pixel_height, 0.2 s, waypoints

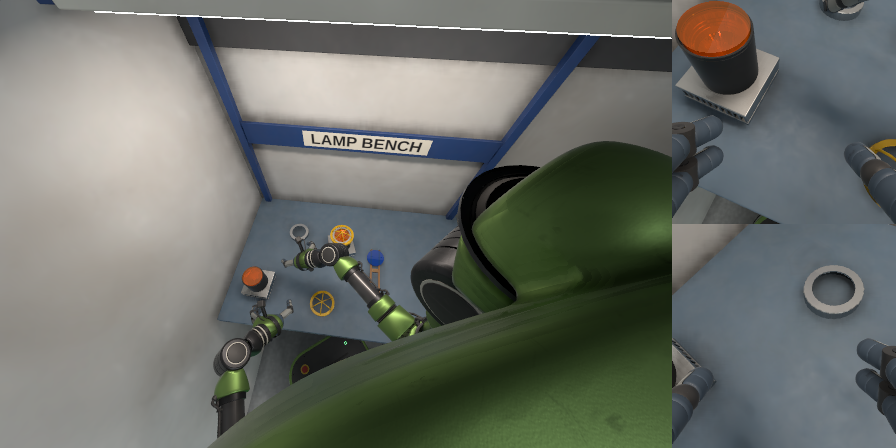R -154 824 373, -41 75 52, 82 5 57, 101, tips 0 -60 146, 12 59 147, -12 59 147. L -218 820 172, -12 74 66, 98 0 18, 86, tips 0 52 146, 12 -51 146, -12 -51 146. Base. Camera 953, 0 85 53, 100 0 0

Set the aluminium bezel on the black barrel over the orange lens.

R296241112463534497501t500500500i500501500m500501500 L286308132499517500501t500500500i500500500m500500500 B500500500
